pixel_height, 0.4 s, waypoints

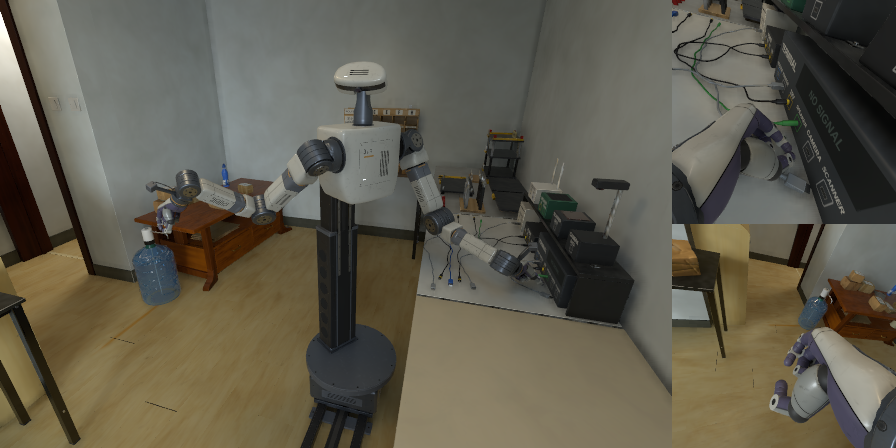R -604 477 1068, -24 94 -23, -69 0 73, 11, tips 17 28 106, 17 66 108, 7 43 74, -10 40 66, -21 39 59. L 749 680 1064, 76 62 -20, -24 -3 -97, 0, tips 16 -39 123, 17 -53 124, 6 -43 72, -10 -40 64, -21 -39 58. Base. Camera 719, 0 39 92, 100 1 0

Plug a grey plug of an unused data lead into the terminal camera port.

R162231243500500500501t500500500i500500500m500500500r500500500l500500500 L539280041502509503515t499513501i498485501m500500502r500500502l500500502
